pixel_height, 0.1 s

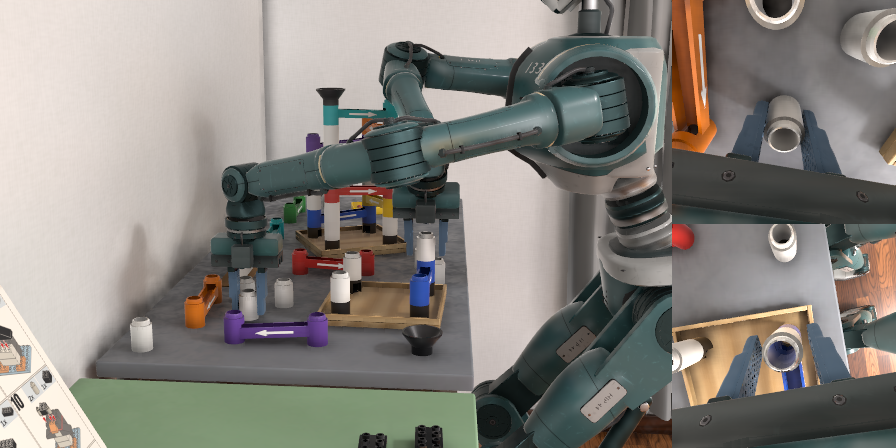R 153 389 1549, 4 94 34, 99 0 -12, 45. L -149 463 1455, 0 100 0, 99 0 -13, 31. Base. Camera 486, 0 22 98, 100 1 0

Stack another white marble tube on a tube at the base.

R425233121 L251290047500502500469 B500500500
